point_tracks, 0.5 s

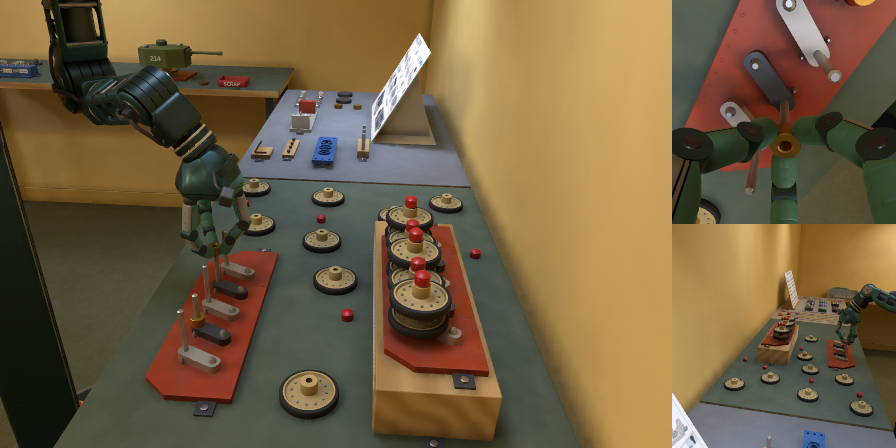R -189 33 821, -2 89 46, -100 -4 3, 14, tips 0 -14 152, 14 8 151, -15 9 152. Base. Camera 500, 2 -89 -46
0: (207.7, 172.9, 0.766)
1: (225.5, 244.7, 0.820)
2: (203.7, 243.8, 0.822)
3: (0.000, -0.014, 0.152)
4: (0.014, 0.008, 0.151)
5: (-0.015, 0.009, 0.152)
base: (0.000, 0.000, 0.000)

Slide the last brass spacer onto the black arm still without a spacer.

0: (208.4, 180.3, 0.771)
1: (221.8, 251.0, 0.826)
2: (208.9, 250.5, 0.826)
3: (0.000, -0.004, 0.147)
4: (0.002, 0.003, 0.145)
5: (0.000, 0.001, 0.144)
